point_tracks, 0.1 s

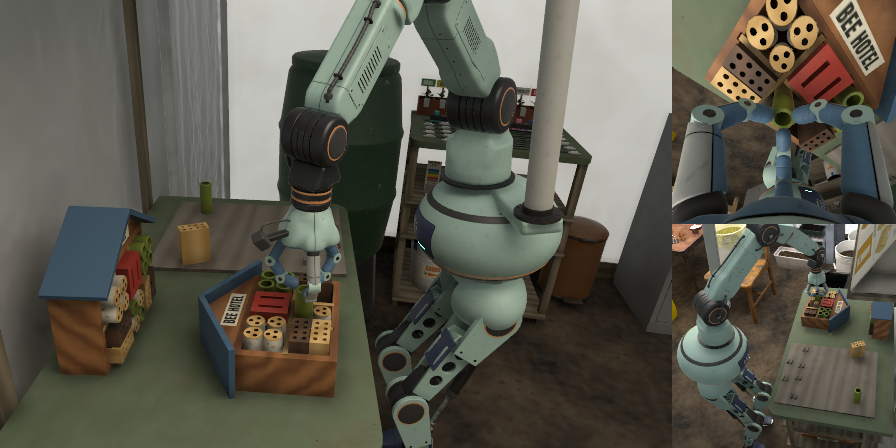R -49 106 842, -8 90 42, -23 -43 87, 23, tips 0 -21 132, 17 9 132, -16 9 132. Base. Camera 581, 7 -90 -43
0: (308.6, 221.2, 0.791)
1: (306.5, 296.6, 0.823)
2: (301.7, 281.9, 0.861)
3: (0.000, -0.021, 0.132)
4: (0.017, 0.009, 0.132)
5: (-0.016, 0.009, 0.132)
base: (0.000, 0.000, 0.000)

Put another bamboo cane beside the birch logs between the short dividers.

0: (306.7, 235.2, 0.800)
1: (303.8, 306.6, 0.838)
2: (300.7, 296.7, 0.863)
3: (0.000, -0.017, 0.130)
4: (0.010, 0.005, 0.128)
5: (-0.011, 0.007, 0.129)
